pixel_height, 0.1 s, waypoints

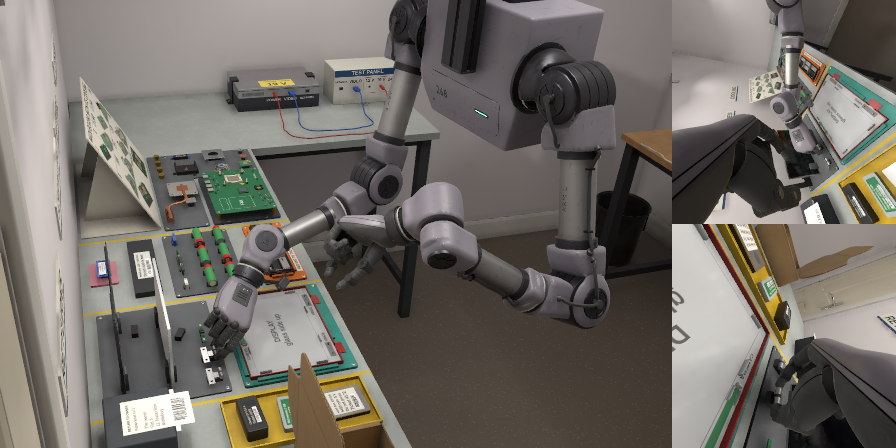R -184 952 1129, -55 82 -18, 14 -11 -98, 9, tips 14 30 124, 22 64 125, 5 44 65, -12 41 57, -27 38 53. L 36 718 1051, -58 74 -33, 49 0 -87, 21, tips 15 -22 124, 23 -71 126, 5 -44 74, -11 -40 66, -27 -37 59. Base. Camera 978, 3 51 86, 100 -5 0

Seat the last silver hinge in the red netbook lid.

R216343034500499500491t502508498i499492498m500500498r500500500l500500499 L326280246500500501501t500500500i500500500m500500500r500500500l500500500 B501499500
